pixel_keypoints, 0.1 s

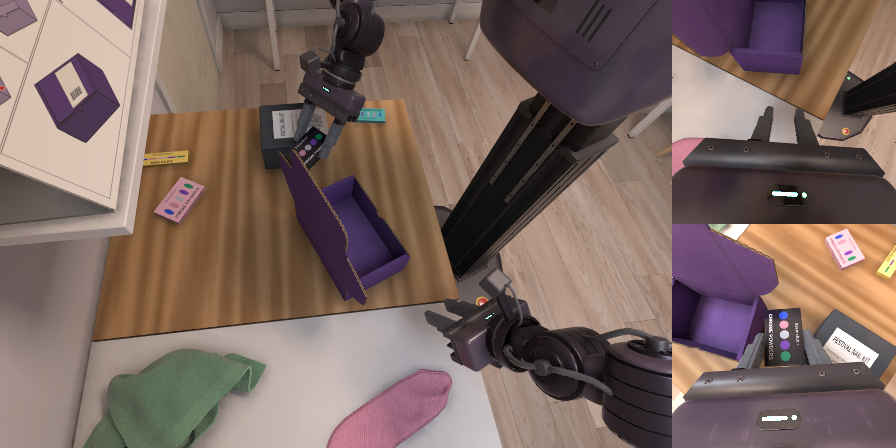R -46 -154 703, -40 77 50, -75 -59 32, 54. L 168 140 581, -38 -3 92, 85 -39 34, 30. Base. Camera 668, 4 -46 -88

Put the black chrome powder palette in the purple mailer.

R517318453502422467477390469 L665665500 B500500500
